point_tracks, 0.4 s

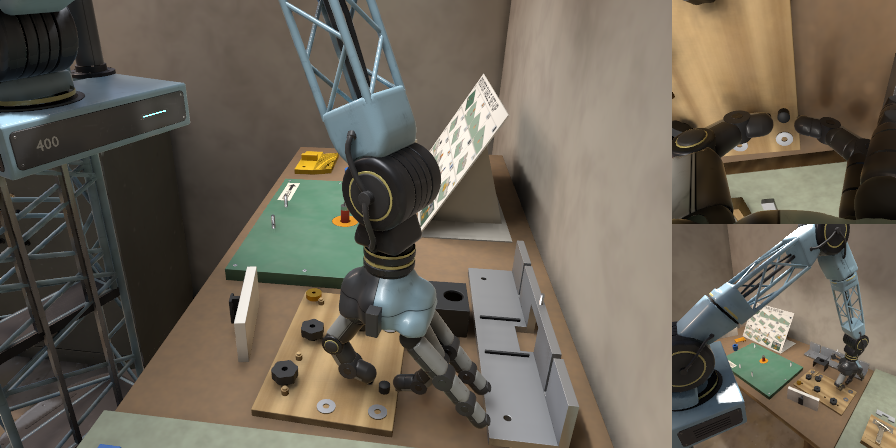R 63 207 696, 1 90 43, 93 15 -33, 22, tips 0 -24 158, 30 119 162, 0 22 160, -30 124 158. Base. Camera 518, -1 -90 -44
0: (386.4, 304.9, 0.644)
1: (368.1, 377.7, 0.703)
2: (399.3, 385.6, 0.689)
3: (0.000, -0.024, 0.158)
4: (0.030, 0.119, 0.162)
5: (0.000, 0.022, 0.160)
6: (-0.030, 0.124, 0.158)
base: (0.000, 0.000, 0.000)

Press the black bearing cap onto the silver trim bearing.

0: (386.2, 309.8, 0.647)
1: (370.1, 382.4, 0.706)
2: (397.2, 389.3, 0.693)
3: (0.000, -0.021, 0.158)
4: (0.030, 0.124, 0.157)
5: (0.000, 0.020, 0.161)
6: (-0.030, 0.125, 0.157)
